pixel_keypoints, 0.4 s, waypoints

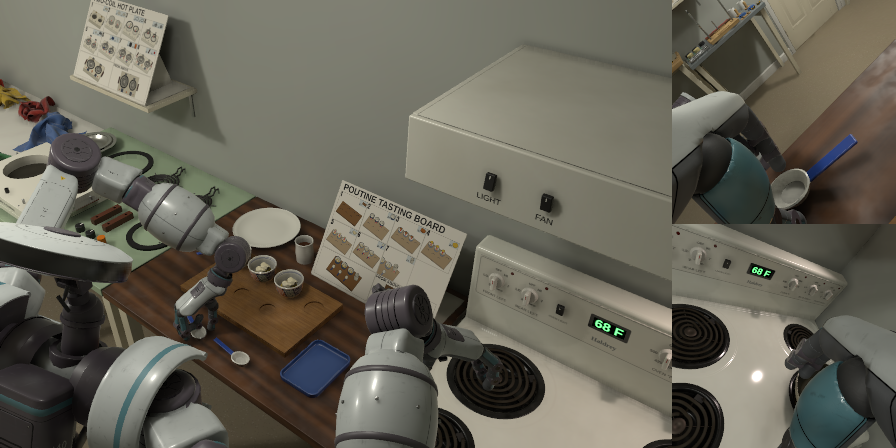R 207 293 1172, 1 82 58, 97 -15 20, 119, tips 21 -14 152, 30 130 154, 6 130 155. L -369 284 1712, 1 82 58, 84 -32 44, 30, tips 21 -23 153, 22 -93 155, 9 -54 93. Camera 1248, -1 -81 -58

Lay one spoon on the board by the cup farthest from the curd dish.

R617667499576747500646725500t500500500 L357606500369652498356661501t500491500i501509500m500501499
